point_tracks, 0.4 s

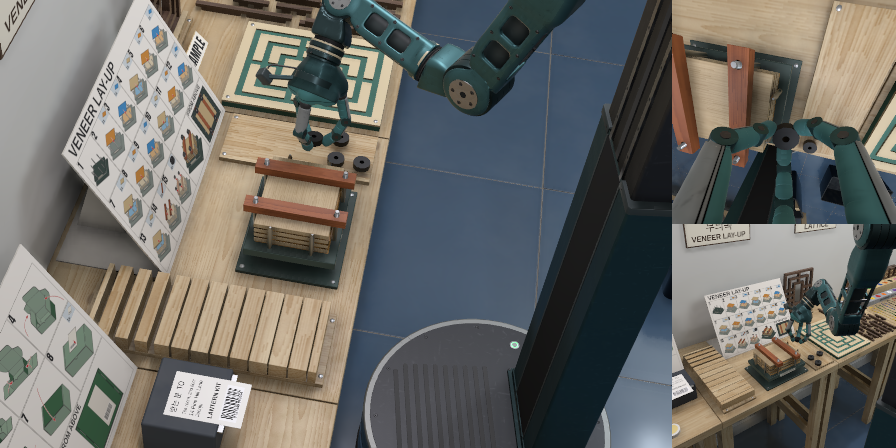R -39 -150 1937, -8 75 65, 48 -54 69, 25, tips 0 -19 152, 19 11 152, -18 11 152. Base. Camera 1487, 7 -66 -75
0: (317.9, 78.3, 1.859)
1: (306.3, 142.8, 1.921)
2: (319.0, 130.3, 1.952)
3: (0.000, -0.019, 0.152)
4: (0.019, 0.011, 0.152)
5: (-0.018, 0.011, 0.152)
base: (0.000, 0.000, 0.000)

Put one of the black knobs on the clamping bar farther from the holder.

0: (275.4, 98.4, 1.776)
1: (270.5, 163.0, 1.844)
2: (273.9, 152.1, 1.867)
3: (0.000, -0.006, 0.146)
4: (0.002, 0.001, 0.143)
5: (-0.001, 0.003, 0.144)
